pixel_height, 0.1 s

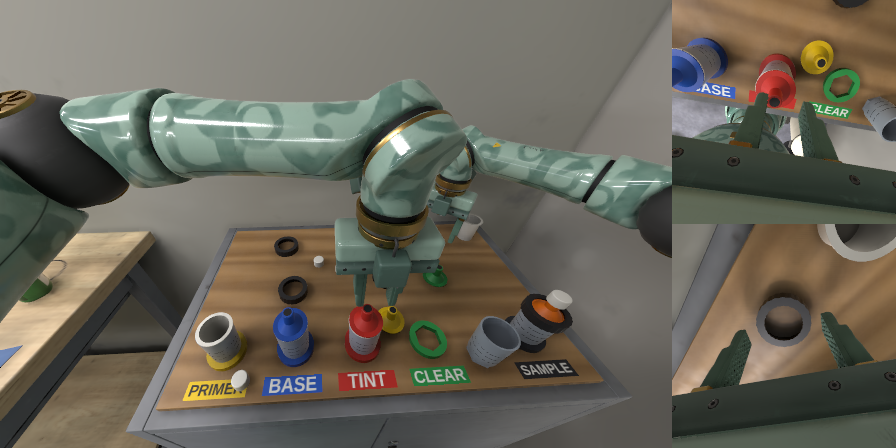R 252 368 441, -1 100 0, 81 1 -59, 74. L 55 271 185, 0 100 0, 100 0 3, 34. Base. Camera 419, 0 62 79, 100 0 0

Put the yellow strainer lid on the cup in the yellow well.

R433230051 L387285148500506500500
